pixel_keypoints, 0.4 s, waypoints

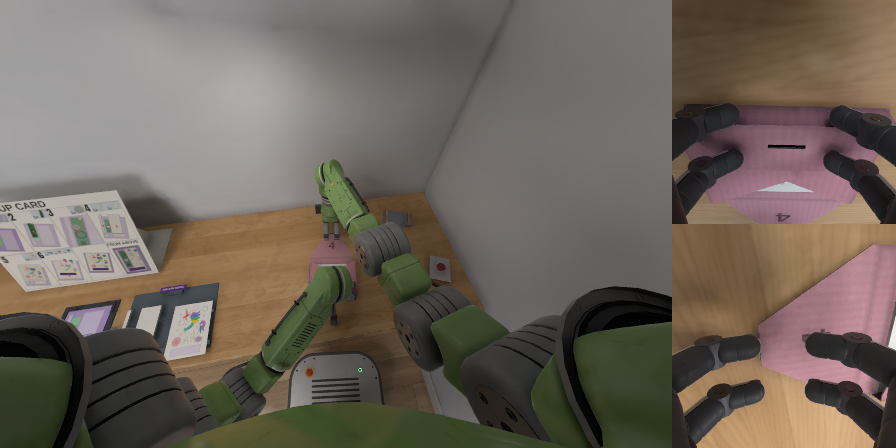R -17 34 850, 1 73 69, 3 69 -73, 28, tips 18 -22 131, 18 22 131, -18 22 131, -18 -22 131. L -9 224 731, 0 36 93, -100 2 -1, 61, tips 19 38 139, 18 -38 139, -18 -38 139, -18 38 138. Base. Head -2 55. Camera 750, 0 -57 -82

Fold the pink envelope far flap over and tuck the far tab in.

R494483534495512528495523539t500501500i500501500m500499500r500500500 L496597506485602505506601505t500500500i500501500m500500501r500502501 B500500500 E500499
